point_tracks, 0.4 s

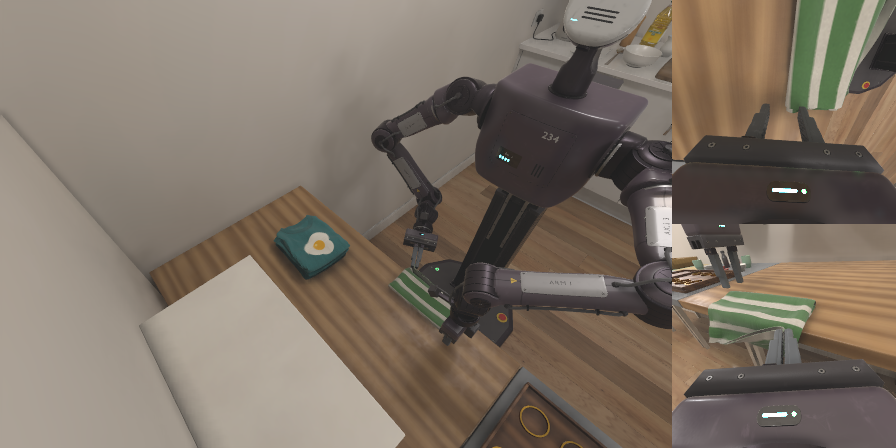R 268 137 1088, -31 84 -45, -95 -23 23, 2. L 324 309 894, 4 66 75, 73 -53 43, 41. Base. Camera 1725, -3 -66 -75
0: (420.7, 233.4, 1.142)
1: (417.3, 264.3, 1.085)
2: (410.6, 262.6, 1.091)
10: (461.9, 314.6, 0.804)
11: (457.2, 326.4, 0.907)
12: (444.7, 341.2, 0.881)
base: (0.000, 0.000, 0.000)

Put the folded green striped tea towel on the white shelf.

0: (420.6, 233.4, 1.142)
1: (416.8, 264.2, 1.086)
2: (410.9, 262.7, 1.090)
10: (451.9, 306.3, 0.818)
11: (447.9, 316.7, 0.924)
12: (434.1, 331.4, 0.899)
